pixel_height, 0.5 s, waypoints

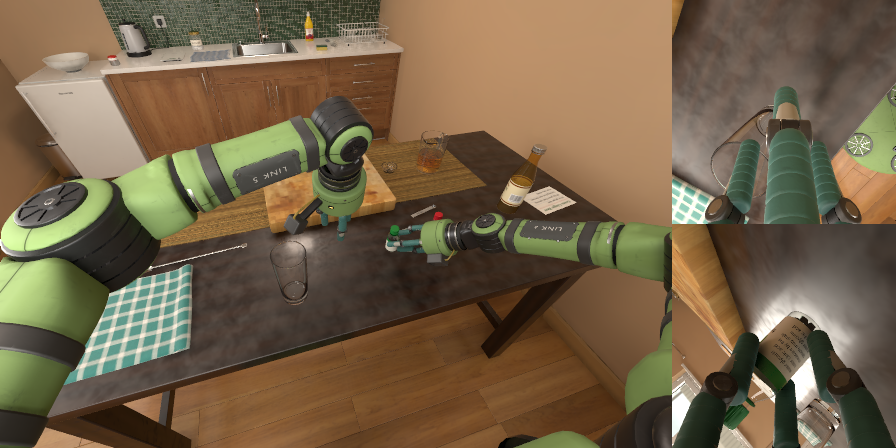R 161 539 492, -66 60 45, 54 80 -28, 36. L 3 377 392, -1 96 28, 95 9 -28, 39. Camera 607, 0 69 72, 100 0 0

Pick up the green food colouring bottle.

R364242098517459496495 L339229192499530509500
